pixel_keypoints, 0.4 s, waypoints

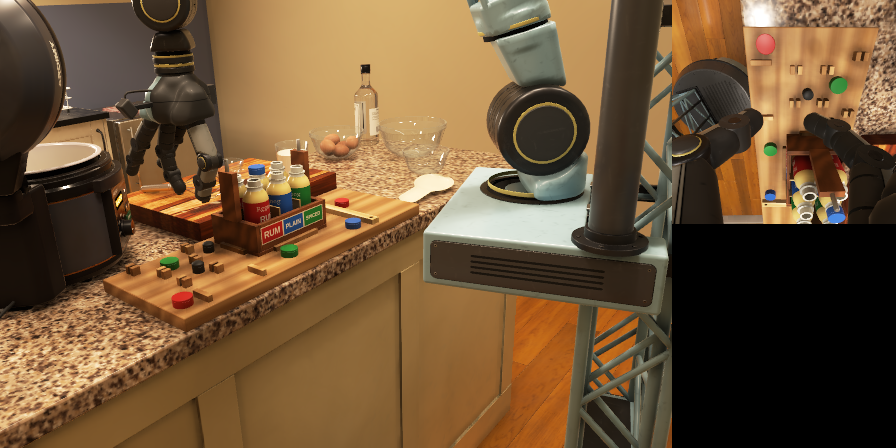R -236 -64 972, 4 93 36, -73 -22 65, 41, tips 0 -34 176, 30 125 156, 0 31 178, -30 125 157. Camera 470, -5 -94 -34

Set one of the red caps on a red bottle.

R330410464352527469327517461t500500500i500499500m500499500r500500500
